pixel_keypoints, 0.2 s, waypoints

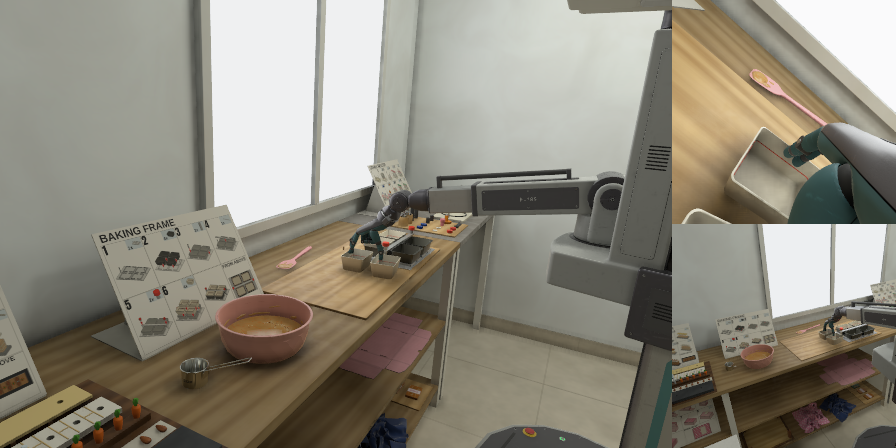R 104 103 1618, -4 97 25, -88 -16 44, 93, tips 15 -10 122, 24 104 119, 7 105 123, -8 31 78, -18 32 70. Base. Camera 570, 4 -97 -25

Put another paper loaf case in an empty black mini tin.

R536490492549545492520535493t500501500i500500500m500500500r500500500l501500500 B500499500
